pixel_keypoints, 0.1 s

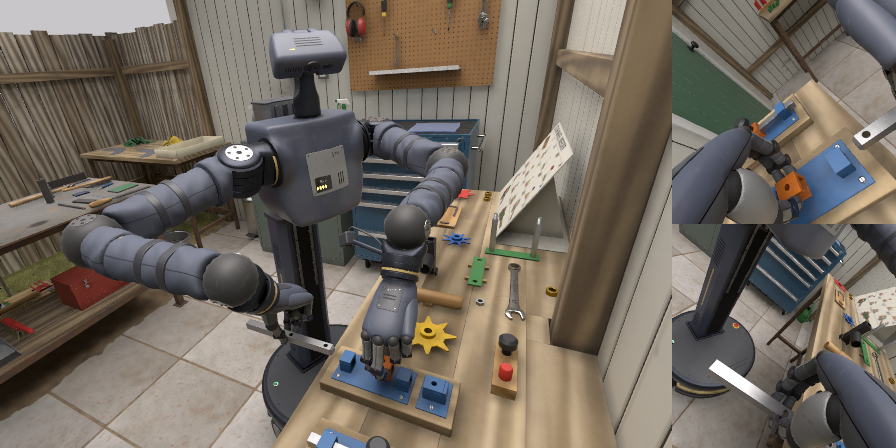R -90 203 645, 10 89 44, 44 -44 79, 9, tips 15 35 124, 24 59 125, 6 59 125, -9 40 61, -20 38 55. L 75 223 561, 11 91 41, 45 -41 79, 20, tips 16 -28 124, 24 -62 125, 6 -62 126, -10 -43 56, -22 -42 51. Base. Camera 508, -8 -90 -42

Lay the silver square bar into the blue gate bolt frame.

R441586506449669511454658500t502517494i499493498m500493496r500500500l501500500 L541612501547694491542711511t501481494i498510497m500509496r500500500l500500500 B500500500
